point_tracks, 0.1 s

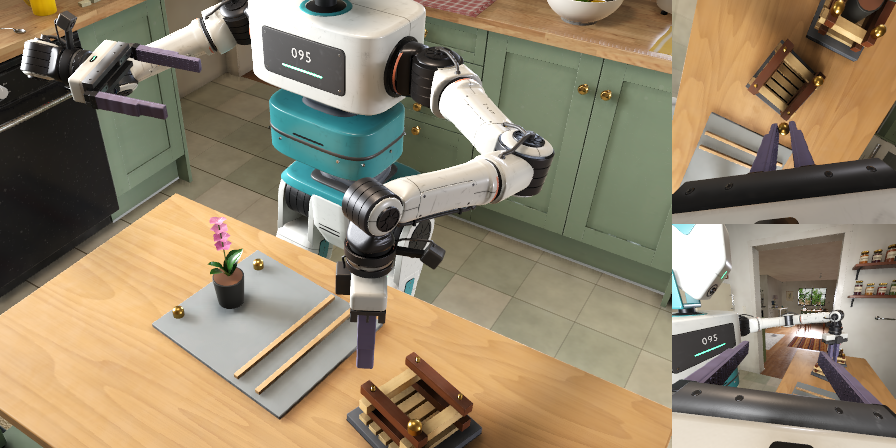R -269 -232 1228, 96 22 -18, -28 69 -67, 128. L 43 190 1071, -1 82 57, -5 57 -82, 20. Base. Camera 952, -1 -79 -61
0: (111.9, 73.2, 1.249)
1: (194.0, 62.2, 1.277)
2: (156.9, 111.8, 1.179)
10: (367.3, 289.4, 1.002)
11: (364.0, 361.6, 1.055)
12: (364.5, 342.3, 1.087)
base: (0.000, 0.000, 0.000)

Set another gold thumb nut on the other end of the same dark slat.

0: (112.0, 73.2, 1.249)
1: (194.1, 62.2, 1.277)
2: (157.0, 111.8, 1.179)
10: (373.2, 306.8, 0.996)
11: (372.4, 371.2, 1.061)
12: (369.6, 360.8, 1.077)
